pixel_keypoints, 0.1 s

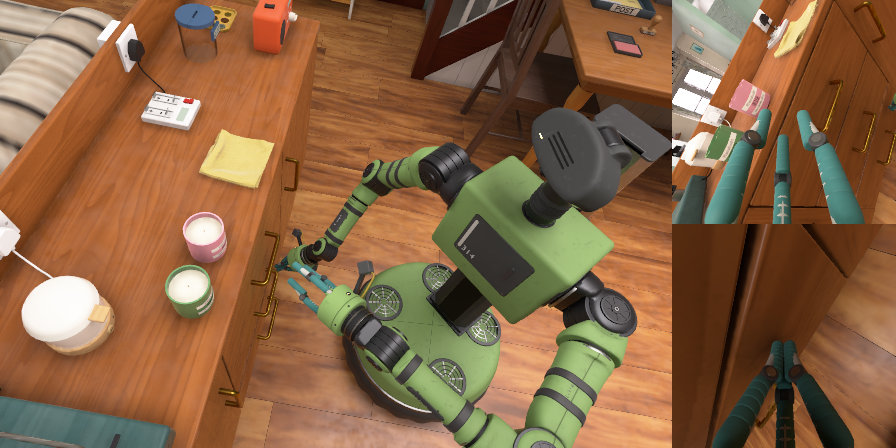R -198 150 1429, -72 30 63, 50 -39 77, 2. L -73 101 831, -71 -52 48, 65 -21 73, 34. Camera 1383, 13 -54 -83

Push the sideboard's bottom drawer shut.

R462549497438562499441559494 L506627500
